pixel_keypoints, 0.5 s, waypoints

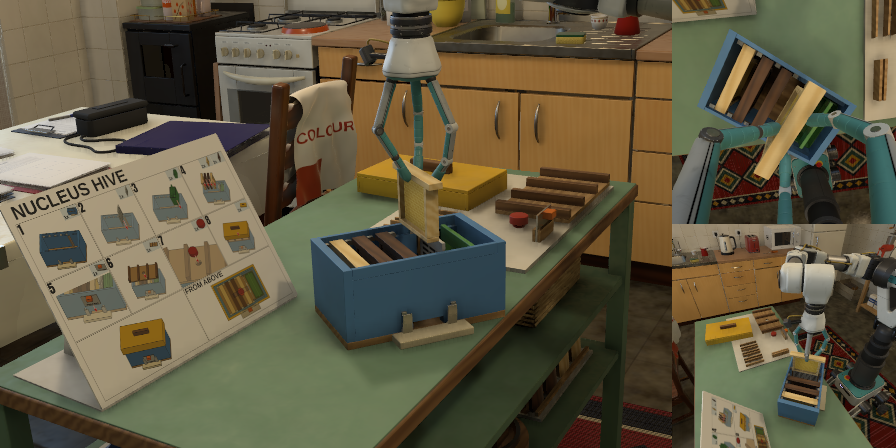R 117 -77 1388, 5 94 34, 94 -16 30, 40, tips 0 -11 200, 29 18 200, -29 19 200. Base. Camera 631, -5 -94 -34

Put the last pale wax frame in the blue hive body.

R578384522565500522592493519t500518494i492486497m509486497 B500500500
